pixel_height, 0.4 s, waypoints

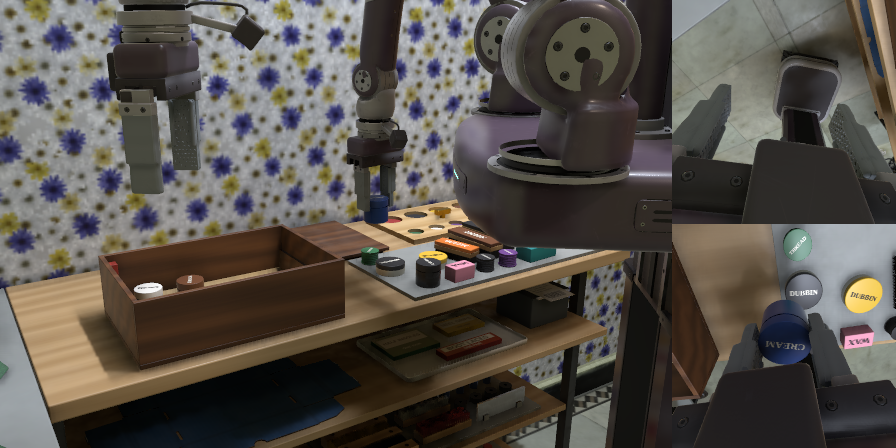R 70 331 1223, 1 100 1, 82 -1 57, 45. L -170 146 670, 0 100 0, 15 0 99, 94. Camera 484, 0 29 96, 100 1 0

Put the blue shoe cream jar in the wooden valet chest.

R295202164499451501486 L167168338500500500500
